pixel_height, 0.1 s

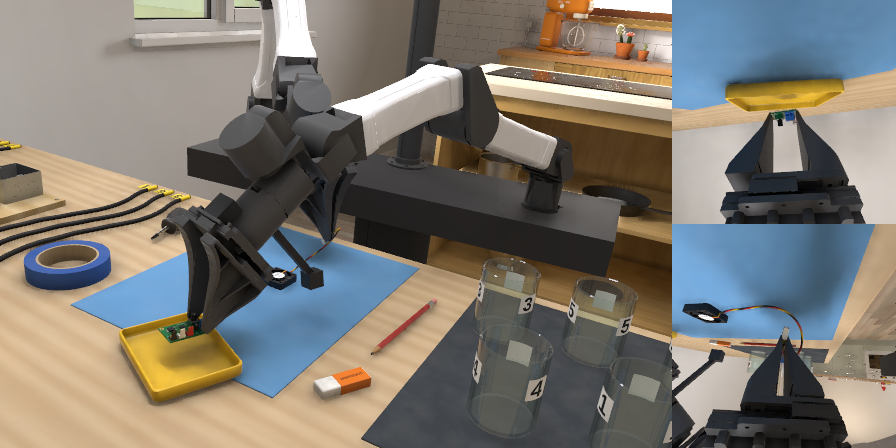R 12 362 872, 43 72 -55, 77 3 64, 3. L -125 362 598, -59 63 -51, 66 0 -75, 29. Camera 404, 3 37 93, 100 -7 0

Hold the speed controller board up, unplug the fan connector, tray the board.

R326238032502501500497 L202314046500500501490
